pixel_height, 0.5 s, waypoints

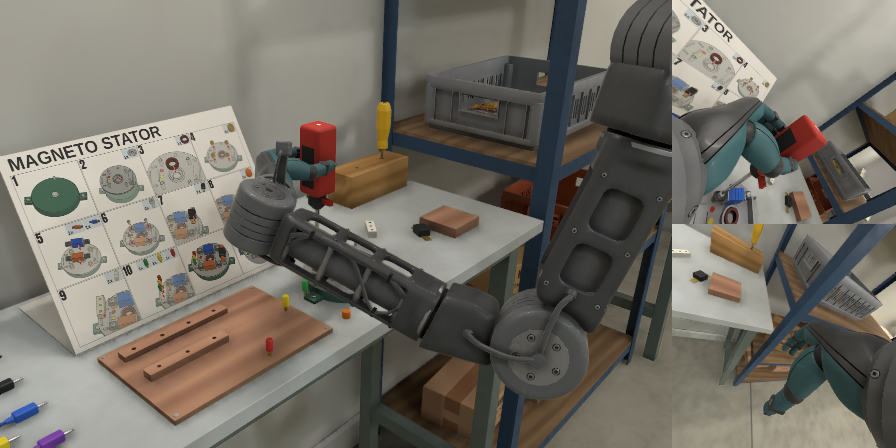R 504 421 1031, 0 100 0, -27 0 96, 86, tips 15 -4 125, 24 97 125, 6 98 125, -10 40 66. L -30 319 935, 69 10 71, 71 2 -70, 35, tips 16 -21 124, 22 -71 125, 4 -71 125, -12 -72 121. Base. Camera 529, 0 41 91, 100 -1 0

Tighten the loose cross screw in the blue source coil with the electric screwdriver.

R628201109500500500499t500500500i501500500m500500500r500500500 L315164206499500499485t503455480i498526491m500515495r500507498 B500500500
